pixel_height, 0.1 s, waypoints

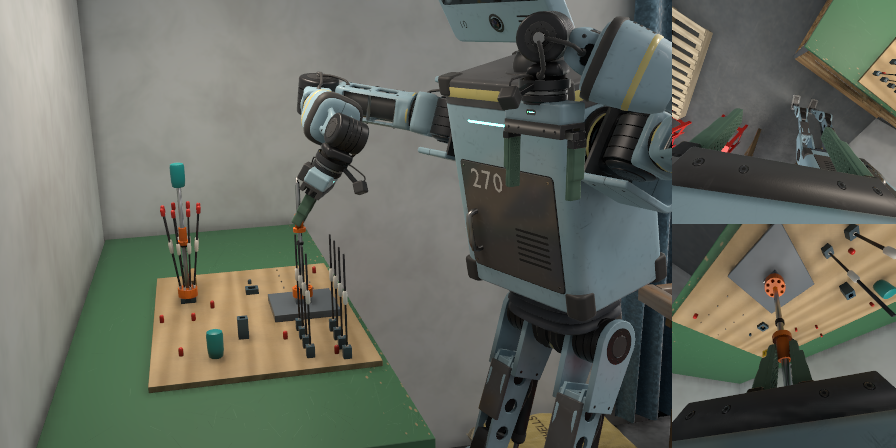R -91 411 1641, -50 86 13, -25 0 -97, 17. L 287 247 1132, 0 100 0, -50 0 86, 110. Base. Camera 625, -1 25 97, 100 4 0

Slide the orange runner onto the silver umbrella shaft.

R299224198501500499491 L541184377 B500500500
